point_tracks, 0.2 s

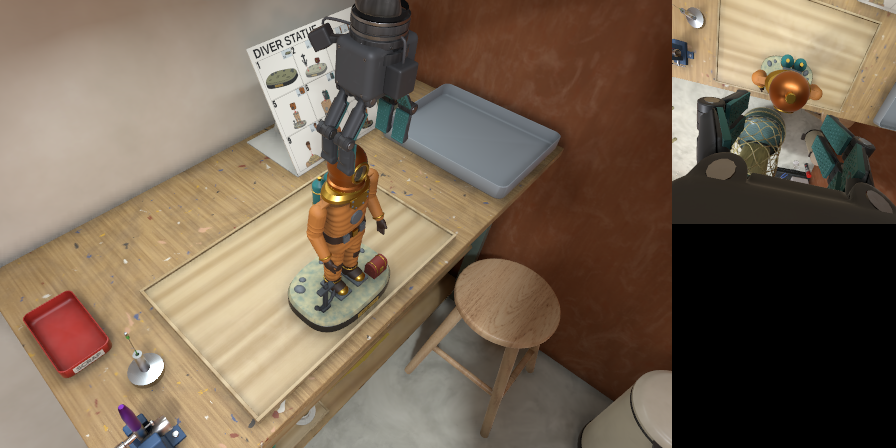R 39 -106 607, -5 68 73, 72 -49 50, 90. Base. Camera 725, 3 -69 -73
0: (374.8, 56.8, 0.519)
1: (334.7, 160.4, 0.580)
2: (392.4, 126.7, 0.635)
base: (0.000, 0.000, 0.000)

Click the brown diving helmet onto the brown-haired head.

0: (406.1, 53.5, 0.487)
1: (355.8, 167.0, 0.543)
2: (423.3, 125.6, 0.606)
